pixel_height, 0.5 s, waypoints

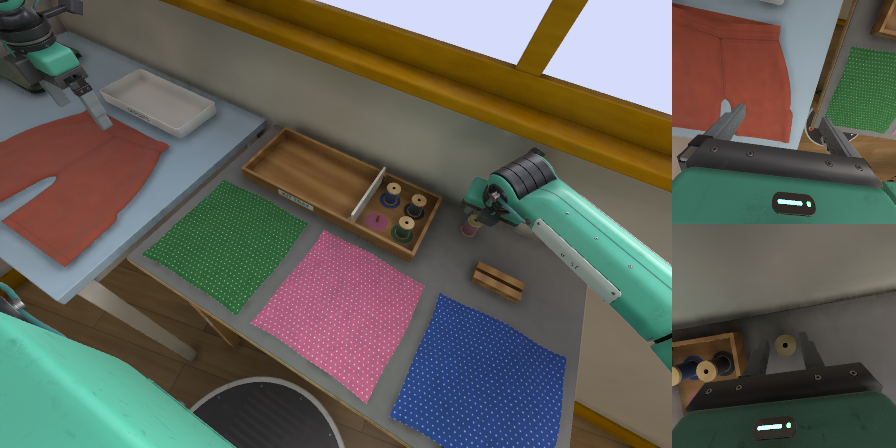R 356 541 406, 21 91 37, 87 1 -50, 44. L -454 391 502, 0 100 0, 86 0 -51, 110. Base. Camera 609, 5 83 56, 100 -6 0

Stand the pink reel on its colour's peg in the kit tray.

R471224020 L081109218500500500500 B500500500
